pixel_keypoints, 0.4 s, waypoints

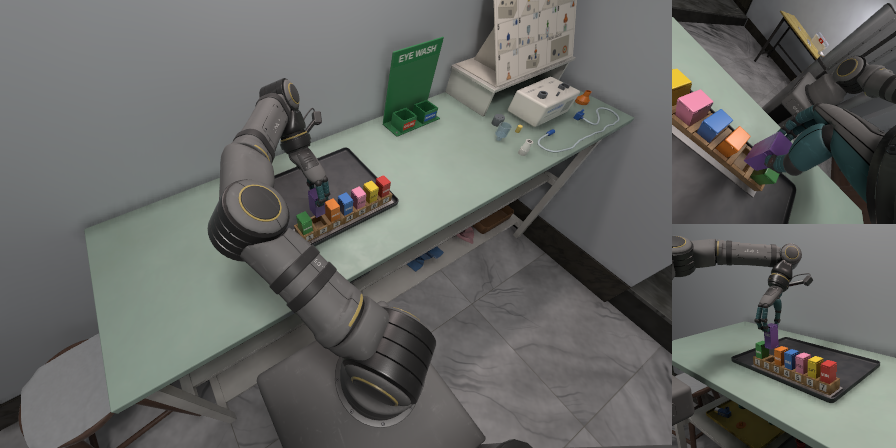R -44 -68 708, 0 60 80, 53 68 -51, 27, tips 13 19 104, 18 58 105, 4 59 105. Base. Camera 666, 0 -60 -80

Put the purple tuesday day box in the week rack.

R477411537477461526483474537t501514497i500491498m500495499 B500500500
